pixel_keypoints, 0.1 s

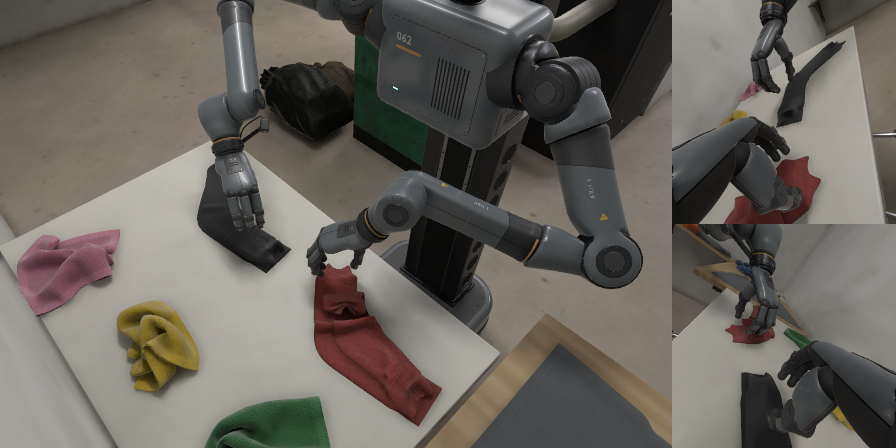R -177 -18 1031, 9 82 57, 30 52 -80, 41, tips 16 18 123, 26 76 124, 6 76 124, -15 76 121. L 5 76 980, -2 67 74, 99 9 -6, 47, tips 17 -15 123, 26 -79 124, 6 -79 125, -15 -79 121. Base. Camera 953, 0 -67 -74

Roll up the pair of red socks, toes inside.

R406411500414476498419496503t500500500i500500500m500499500r500500500 L504494505519555506483551503t500500500i500500500m500500500r500499500 B500500500
